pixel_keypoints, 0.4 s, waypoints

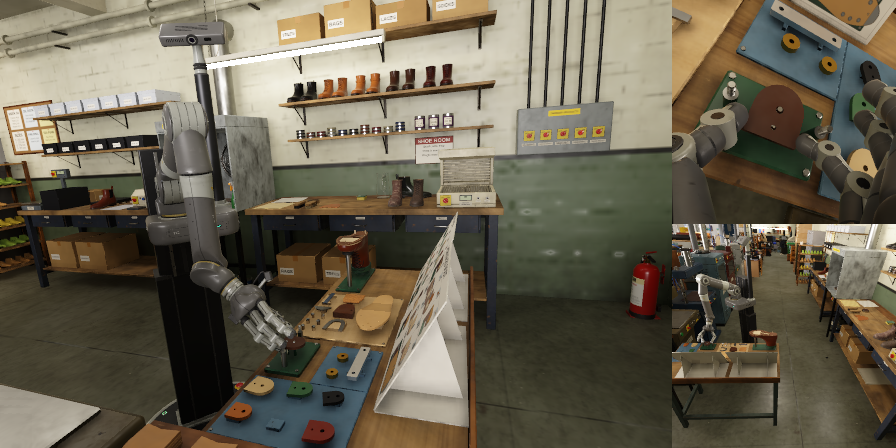R -134 296 1011, 78 61 -12, -8 -9 -99, 104, tips 0 -47 176, 30 80 179, 0 80 179, -30 23 175. Base. Camera 1367, -7 -98 -21

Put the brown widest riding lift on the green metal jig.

R418630506456666510445681503t500506499i500506500m500506500r500491497
